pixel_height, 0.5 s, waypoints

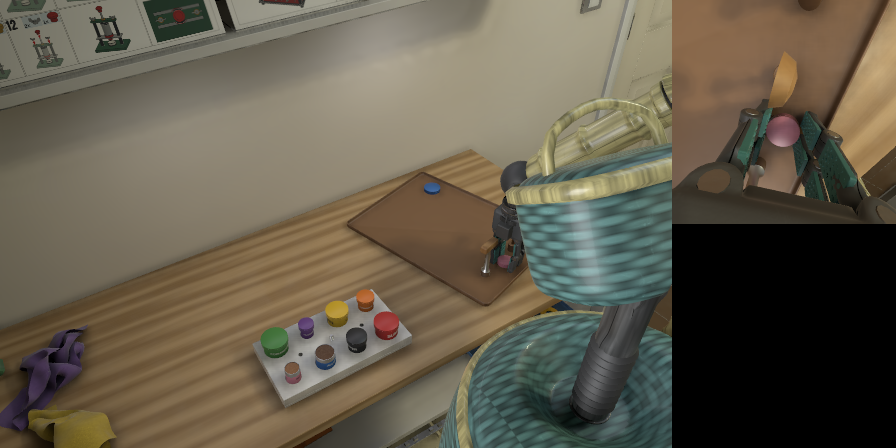R 359 924 982, 0 100 1, 71 1 -70, 36. Camera 949, -4 63 78, 100 7 0

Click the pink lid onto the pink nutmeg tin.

R511222137500500500490
